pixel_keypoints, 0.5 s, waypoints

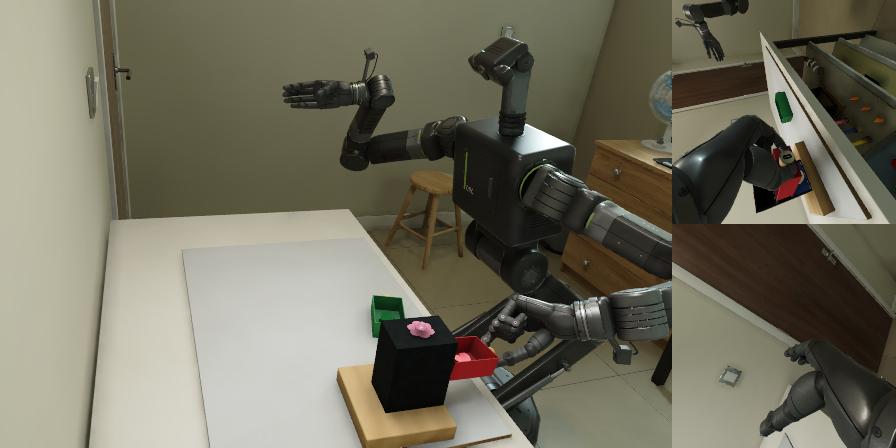R -84 -340 1397, -65 29 -71, -76 -22 61, 96, tips 15 -12 123, 21 106 124, 4 106 125, -13 107 122, -28 104 102. L 251 209 873, -82 57 -9, 39 43 -81, 9, tips 16 -31 124, 16 -65 125, 6 -45 63, -10 -43 55, -22 -42 50. Base. Camera 1484, 10 -89 -44

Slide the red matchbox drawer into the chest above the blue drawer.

R497294500 L714625447653699473647686466t501487496i502514496m500501501r500500500l500500500 B500500500
